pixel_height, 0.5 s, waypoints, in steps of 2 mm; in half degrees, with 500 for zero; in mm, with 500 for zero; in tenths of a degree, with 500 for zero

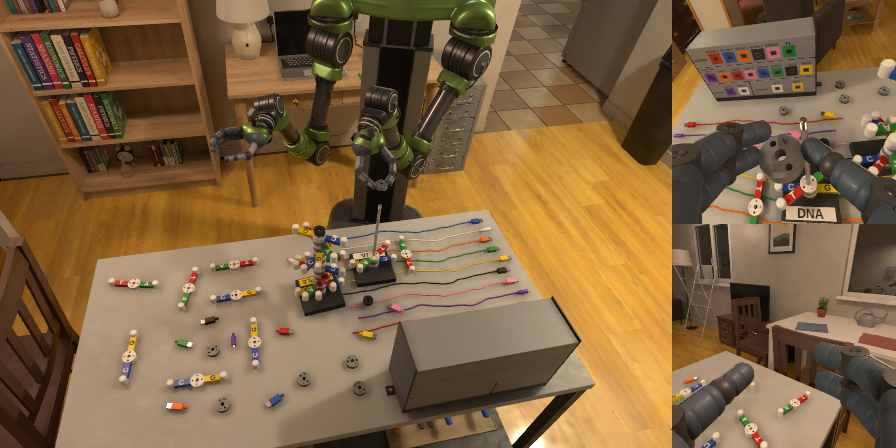R -295 739 989, -70 2 -71, -71 -14 69, 44, tips 0 -31 145, 12 30 146, -12 30 146. L 135 770 911, 28 50 -82, -96 22 -20, 25, tips 0 21 145, 12 -18 145, -12 -24 147. Base. Camera 1837, 2 72 70, 100 -2 0

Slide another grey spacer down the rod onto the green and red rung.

R222151549500500500499t500499500i500500500m500500500 L379195532500501500485t500496499i500500500m500507499 B500500500
